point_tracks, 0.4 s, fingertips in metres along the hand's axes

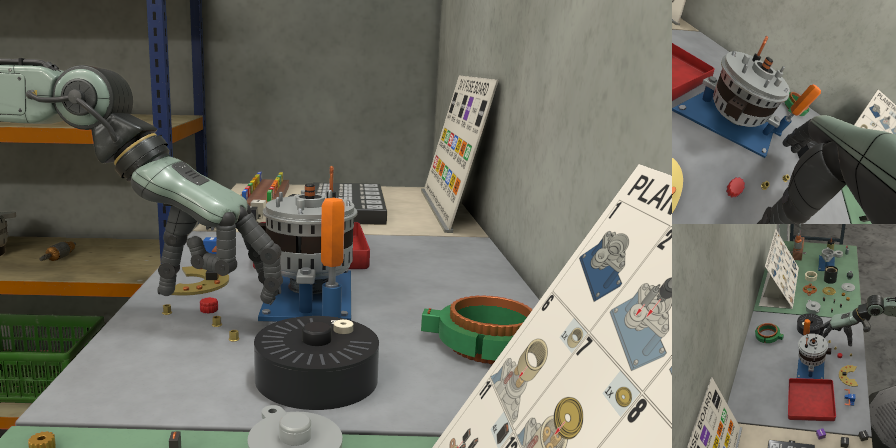R -146 75 783, 4 97 24, 98 1 -19, 115, tips 20 -11 148, 30 124 150, 8 125 150, -13 48 80. Base. Camera 323, 2 -97 -25
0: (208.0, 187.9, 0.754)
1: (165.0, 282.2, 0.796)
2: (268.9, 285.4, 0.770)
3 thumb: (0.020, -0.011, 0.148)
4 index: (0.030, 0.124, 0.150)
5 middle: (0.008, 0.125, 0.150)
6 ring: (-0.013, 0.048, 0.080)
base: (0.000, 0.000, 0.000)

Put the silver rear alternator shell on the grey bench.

0: (216.4, 140.8, 0.757)
1: (183.8, 241.0, 0.793)
2: (278.5, 233.7, 0.779)
3 thumb: (0.020, -0.004, 0.149)
4 index: (0.030, 0.118, 0.151)
5 middle: (0.008, 0.117, 0.150)
6 ring: (-0.013, 0.048, 0.079)
